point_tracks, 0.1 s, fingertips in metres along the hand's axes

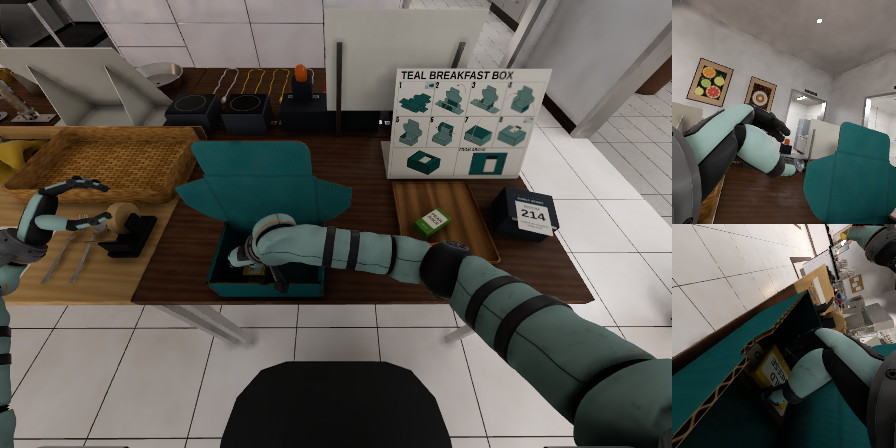R -197 95 589, 0 31 95, -100 1 0, 44, tips 13 8 105, 18 65 105, 3 65 105. L -412 -39 432, 91 -18 37, 20 98 -1, 37, tips 13 -14 104, 18 -64 105, 4 -64 105. Base. Head 0 47. Camera 1351, 0 -57 -82
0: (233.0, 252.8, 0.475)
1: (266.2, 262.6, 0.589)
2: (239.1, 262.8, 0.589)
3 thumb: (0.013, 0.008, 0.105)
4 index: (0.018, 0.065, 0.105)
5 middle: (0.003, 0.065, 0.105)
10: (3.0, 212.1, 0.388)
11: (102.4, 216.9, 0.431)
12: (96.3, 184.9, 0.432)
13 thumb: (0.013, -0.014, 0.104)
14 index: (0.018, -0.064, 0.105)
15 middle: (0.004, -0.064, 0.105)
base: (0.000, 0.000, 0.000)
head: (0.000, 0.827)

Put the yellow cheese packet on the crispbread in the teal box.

0: (233.2, 252.6, 0.476)
1: (263.2, 262.4, 0.590)
2: (242.4, 262.5, 0.590)
3 thumb: (0.013, 0.025, 0.103)
4 index: (0.018, 0.054, 0.103)
5 middle: (0.003, 0.058, 0.104)
10: (3.1, 212.1, 0.388)
11: (102.6, 216.9, 0.431)
12: (96.4, 184.8, 0.432)
